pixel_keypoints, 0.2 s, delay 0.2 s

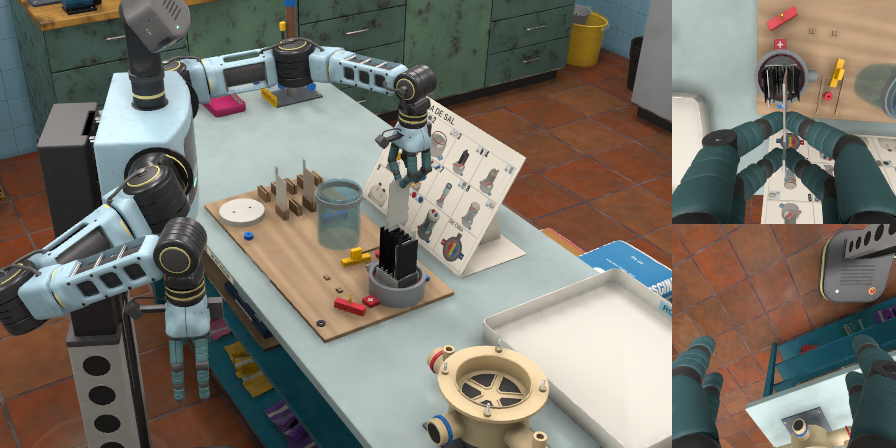R -224 219 1394, 0 84 54, -10 -53 84, 112, tips 19 -66 131, 19 66 131, -19 66 131, -19 -66 131. L 156 -98 1921, -2 84 54, -57 -45 69, 0, tips 19 6 130, 19 -5 131, -19 -5 130, -19 5 130. Base. Camera 1248, 0 -85 -53

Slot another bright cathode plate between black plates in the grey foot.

R351615500t500500500i500500500m500500500r500500500 L577360497572431497578437497t500480488i500531478m500530478r500470478 B500500500
